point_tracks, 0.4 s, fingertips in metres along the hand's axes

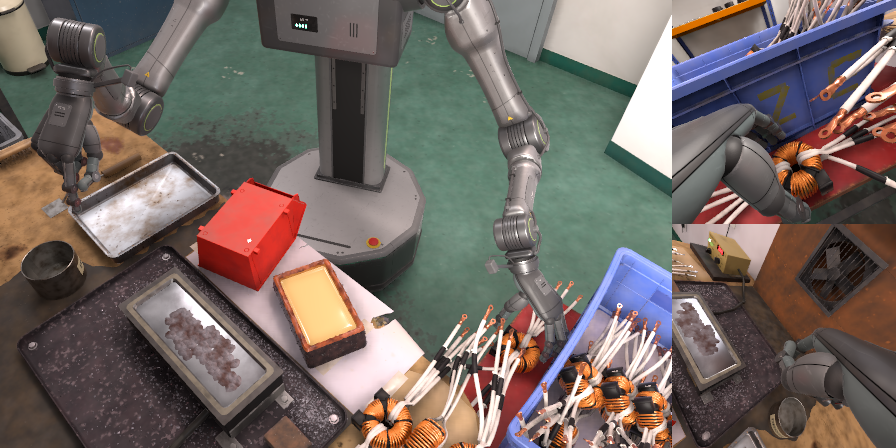R -455 -78 981, 1 67 75, -30 71 -63, 0, tips 44 99 102, 25 118 149, 6 48 76, -11 45 70, -26 44 65. L 417 257 1177, -16 82 55, -70 -49 52, 100, tips 18 3 148, 25 -114 149, 5 -115 149, -15 -116 145, -32 -114 127. Camera 1113, -1 -67 -74
0: (66.2, 130.2, 0.891)
1: (94.6, 177.9, 0.987)
2: (88.2, 185.1, 0.975)
3 thumb: (0.044, 0.099, 0.102)
4 index: (0.025, 0.118, 0.149)
5 middle: (0.006, 0.048, 0.076)
6 ring: (-0.011, 0.045, 0.070)
7 little: (-0.026, 0.044, 0.065)
10: (541.3, 297.9, 1.111)
11: (498.1, 322.0, 1.208)
12: (545.6, 354.0, 1.146)
13 thumb: (0.018, 0.003, 0.148)
14 index: (0.025, -0.114, 0.149)
15 middle: (0.005, -0.115, 0.149)
16 ring: (-0.015, -0.116, 0.145)
17 little: (-0.032, -0.114, 0.127)

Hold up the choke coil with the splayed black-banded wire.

0: (66.2, 130.0, 0.892)
1: (94.5, 177.8, 0.987)
2: (88.2, 184.9, 0.975)
3 thumb: (0.045, 0.098, 0.103)
4 index: (0.025, 0.119, 0.149)
6 ring: (-0.012, 0.045, 0.070)
7 little: (-0.025, 0.044, 0.065)
10: (535.1, 308.0, 1.133)
11: (493.1, 330.8, 1.230)
12: (539.6, 362.8, 1.168)
17 little: (-0.033, -0.117, 0.125)
